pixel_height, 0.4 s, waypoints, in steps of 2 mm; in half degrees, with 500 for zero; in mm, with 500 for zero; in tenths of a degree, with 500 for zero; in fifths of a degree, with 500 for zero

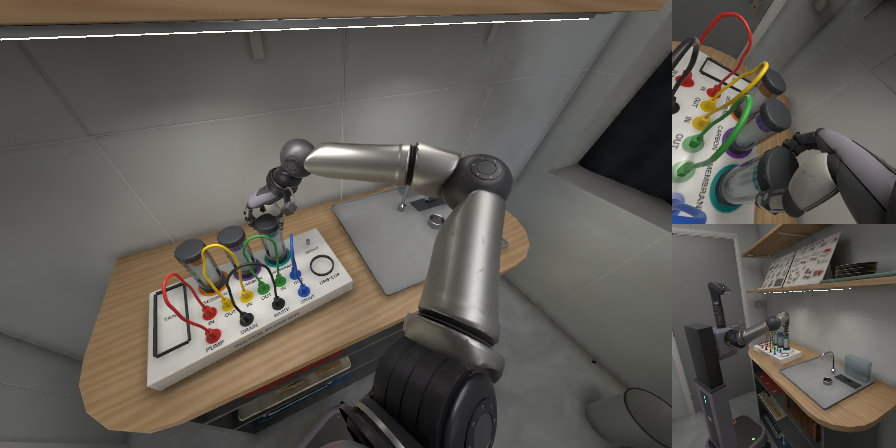R -165 383 384, 1 100 0, -99 1 16, 49, tips 12 9 105, 21 70 105, 5 72 105, -8 36 47. Base. Head -43 45. Camera 1412, 0 70 71, 100 0 0

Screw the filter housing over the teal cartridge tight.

R267224514499563501485t504542486i497477495m500479495r500500501 B500500500
